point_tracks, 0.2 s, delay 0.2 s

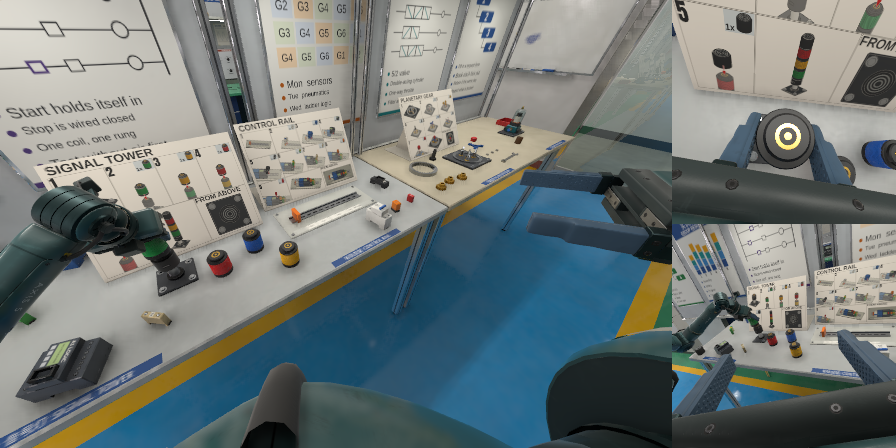R 239 -31 265, -86 -21 47, 50 -53 69, 110. L -417 36 502, -29 24 93, 88 -31 36, 49. Base. Camera 489, 0 -77 -64
0: (702.3, 216.1, 0.208)
1: (544.2, 226.1, 0.220)
2: (531.4, 175.8, 0.309)
10: (116.4, 227.0, 0.391)
11: (166.8, 233.8, 0.515)
12: (130.6, 244.2, 0.490)
base: (0.000, 0.000, 0.000)

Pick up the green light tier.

0: (702.5, 215.9, 0.208)
1: (544.4, 226.0, 0.220)
2: (531.5, 175.7, 0.309)
10: (121.8, 230.6, 0.408)
11: (167.1, 236.9, 0.530)
12: (137.2, 245.5, 0.509)
